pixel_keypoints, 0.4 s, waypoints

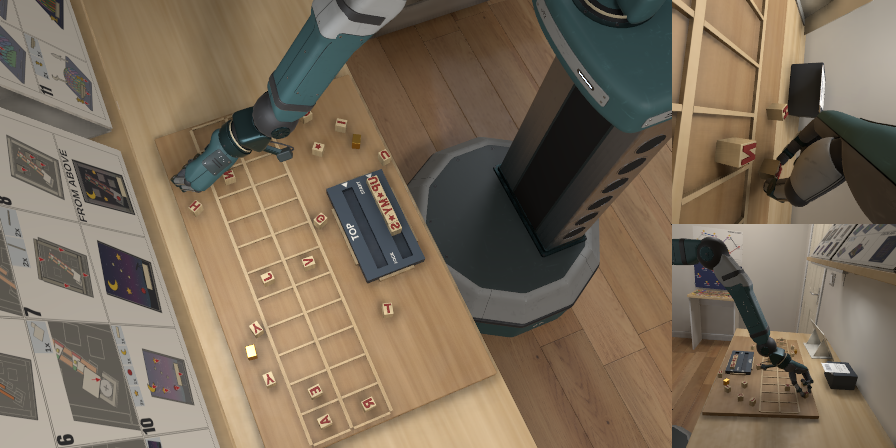R -272 -96 1301, -58 -6 81, -56 76 -34, 11, tips 15 28 124, 15 64 125, 6 44 74. Base. Camera 1206, 2 -39 -92

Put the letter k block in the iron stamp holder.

R380421500355413499346428501t500504500i500497499m500500499 B500500500
